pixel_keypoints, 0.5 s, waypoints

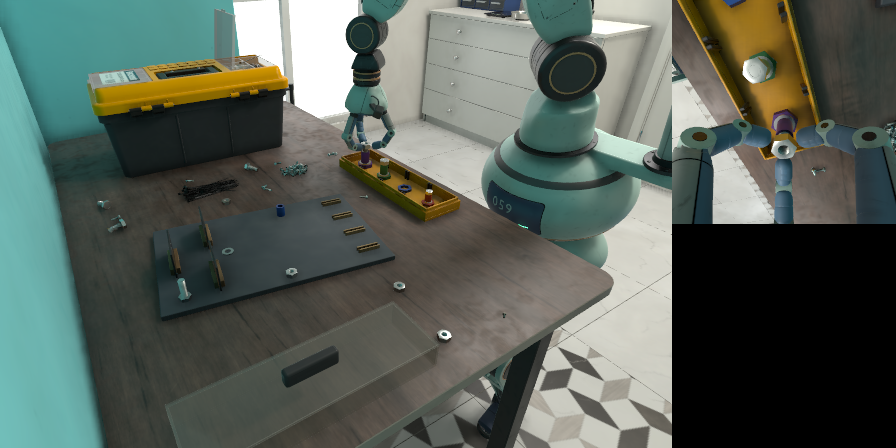R 70 -180 1034, 2 84 55, -95 -14 26, 29, tips 0 -23 133, 19 11 132, -20 11 133. Base. Camera 453, -1 -85 -53

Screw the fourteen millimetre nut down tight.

R529309500537379522520390478t500500500i500500500m500500500 B500500500
